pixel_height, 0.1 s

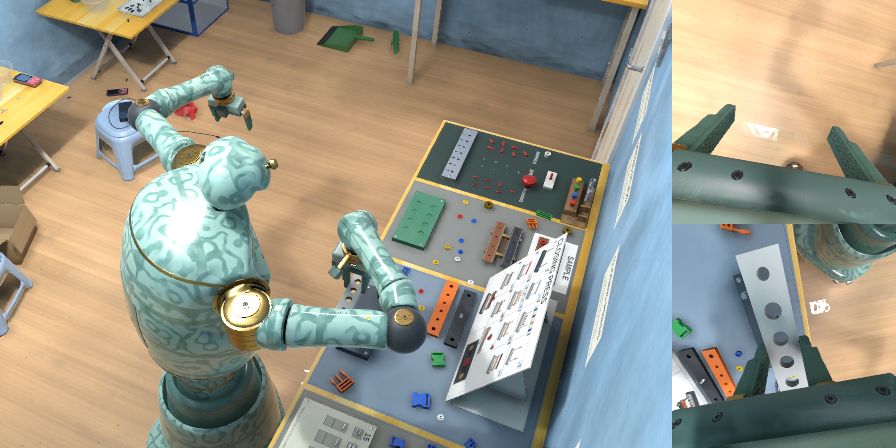R 59 1313 1024, 1 100 0, -92 1 40, 36. L -332 1381 1763, 9 97 24, 93 0 -38, 110. Base. Camera 1479, 1 73 68, 100 -1 0

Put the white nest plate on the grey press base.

R364286158500500500464 L233121098 B500500500
